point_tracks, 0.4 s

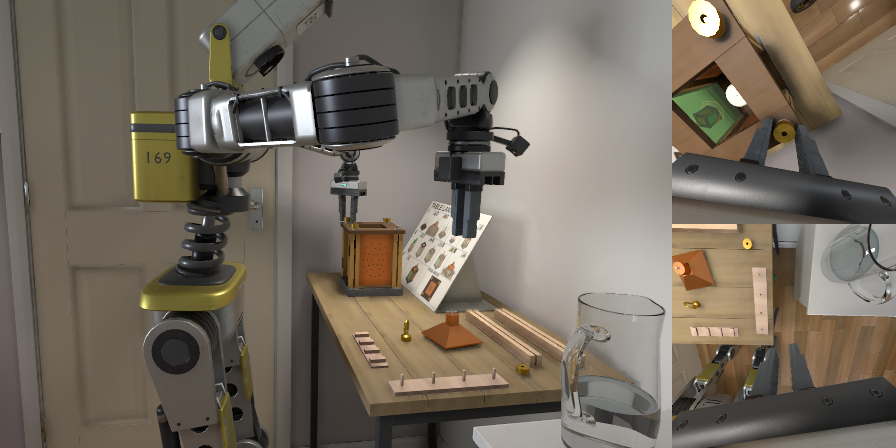R 203 8 752, -2 99 15, 42 14 -90, 16. L 38 -20 1532, -2 99 14, -80 -10 59, 31. Base. Camera 1199, 2 -99 -14
0: (467.8, 151.5, 0.734)
1: (455.8, 226.5, 0.768)
2: (470.7, 229.9, 0.736)
10: (347.7, 179.3, 1.515)
11: (340.5, 215.9, 1.547)
12: (353.3, 217.4, 1.517)
base: (0.000, 0.000, 0.000)

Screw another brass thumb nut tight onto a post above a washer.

0: (467.8, 151.6, 0.734)
1: (455.9, 226.6, 0.768)
2: (470.7, 230.1, 0.736)
10: (347.8, 179.3, 1.515)
11: (339.2, 216.8, 1.526)
12: (354.4, 216.6, 1.538)
